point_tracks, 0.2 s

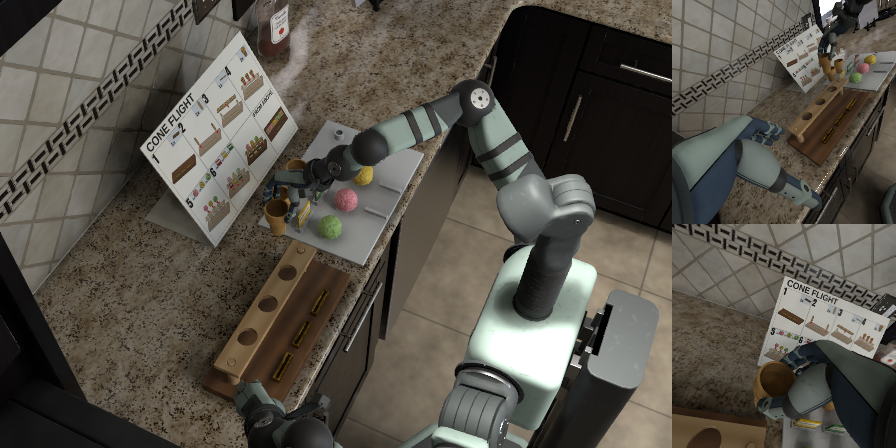R -120 -30 1659, -34 79 51, -70 -58 43, 48, tips 12 8 105, 17 69 105, 3 68 106, -11 63 102. L -102 300 1340, 27 33 91, 71 57 -42, 81, tips 13 10 103, 18 -89 104, 3 -90 105, -11 -90 102. Base. Camera 1506, 2 -61 -79
0: (294.7, 159.7, 1.597)
1: (287.5, 217.6, 1.644)
2: (265.6, 198.9, 1.673)
3: (0.012, 0.008, 0.105)
4: (0.017, 0.069, 0.105)
5: (0.003, 0.068, 0.106)
6: (-0.011, 0.063, 0.102)
10: (246.4, 394.7, 1.231)
11: (294.2, 424.7, 1.319)
12: (253.0, 384.6, 1.361)
13: (0.013, 0.010, 0.103)
14: (0.018, -0.089, 0.104)
15: (0.003, -0.090, 0.105)
16: (-0.011, -0.090, 0.102)
base: (0.000, 0.000, 0.000)

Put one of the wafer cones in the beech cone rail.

0: (285.4, 177.8, 1.564)
1: (278.2, 234.9, 1.613)
2: (259.2, 220.8, 1.634)
3: (0.013, 0.012, 0.105)
4: (0.017, 0.067, 0.105)
5: (0.003, 0.068, 0.105)
10: (246.4, 394.9, 1.231)
11: (294.2, 425.0, 1.318)
12: (252.9, 384.8, 1.360)
